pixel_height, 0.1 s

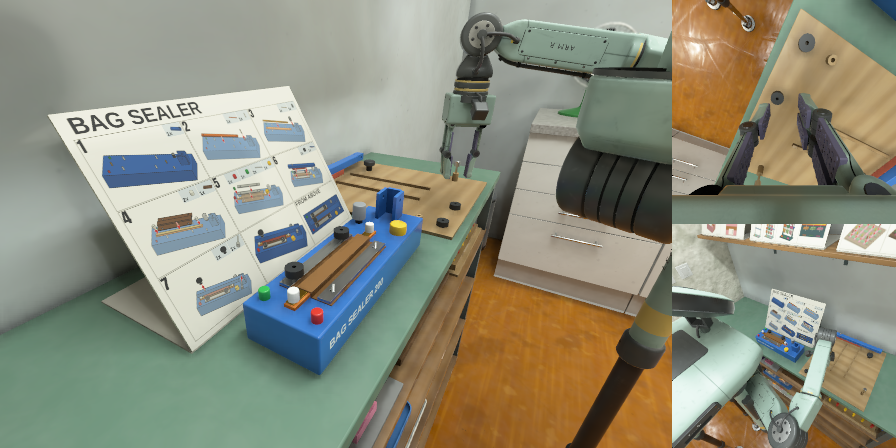R 257 216 698, -1 100 -1, -100 -1 6, 34. Base. Camera 323, 0 45 89, 100 0 0

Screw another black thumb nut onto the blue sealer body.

R459179078500482499500 B500500500
